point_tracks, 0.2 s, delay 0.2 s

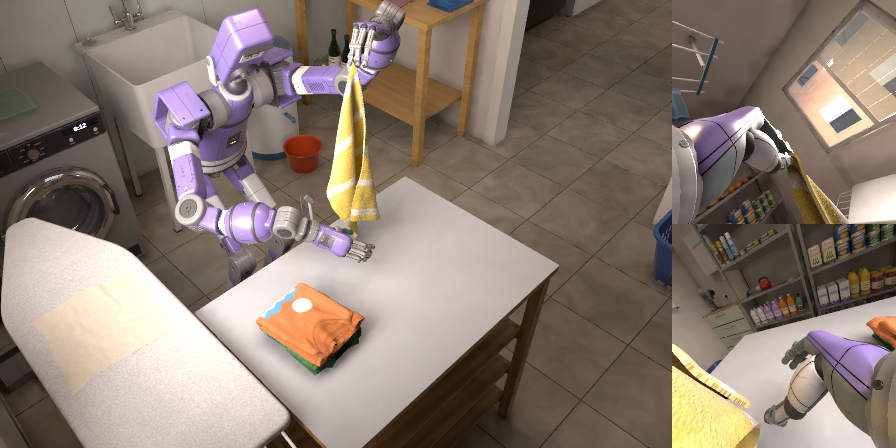R 67 47 1720, 66 6 75, 63 50 -59, 73, tips 15 3 124, 21 91 126, 4 90 125, -12 91 122. L 45 -396 1482, -29 94 -18, 25 25 94, 0, tips 16 -44 124, 22 -52 126, 5 -43 122, -13 -47 122. Base. Camera 2102, -3 -74 -67
0: (330.7, 237.8, 1.630)
1: (348.2, 231.3, 1.748)
2: (369.5, 248.2, 1.693)
3: (0.015, 0.003, 0.124)
4: (0.021, 0.091, 0.126)
5: (0.004, 0.090, 0.125)
6: (-0.012, 0.091, 0.122)
10: (367.3, 17.9, 1.503)
11: (354.3, 63.1, 1.491)
12: (352.5, 59.0, 1.472)
13: (0.016, -0.044, 0.124)
14: (0.022, -0.052, 0.126)
15: (0.005, -0.043, 0.122)
16: (-0.013, -0.047, 0.122)
base: (0.000, 0.000, 0.000)

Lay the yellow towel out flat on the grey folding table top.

0: (335.0, 233.7, 1.641)
1: (352.1, 227.5, 1.759)
2: (373.4, 244.2, 1.704)
5: (0.004, 0.091, 0.125)
10: (367.3, 17.8, 1.503)
11: (354.2, 63.0, 1.491)
12: (352.4, 58.9, 1.472)
13: (0.020, -0.076, 0.105)
14: (0.018, -0.028, 0.114)
15: (0.005, -0.040, 0.120)
16: (-0.013, -0.048, 0.122)
